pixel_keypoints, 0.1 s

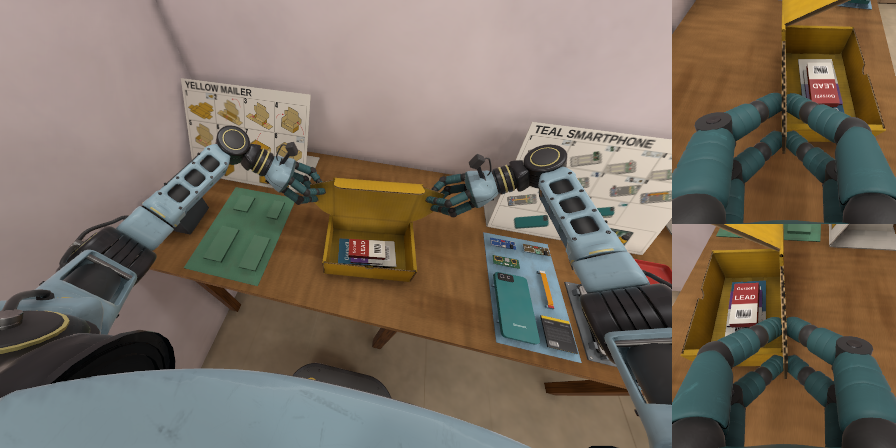R 244 -57 612, -81 26 52, 11 -81 58, 0, tips 19 -7 130, 19 7 131, -19 7 131, -19 -6 131. L -48 -81 629, 81 41 41, -11 81 -58, 0, tips 18 6 130, 19 -7 131, -19 -7 131, -19 7 131. Base. Head 12 55. Camera 628, 0 -57 -82

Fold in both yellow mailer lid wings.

R651445489596470497595461497t500514493i500481489m500479488r500522487 L437420492480457498480448498t500488493i500522487m500523487r500477487 B500500500
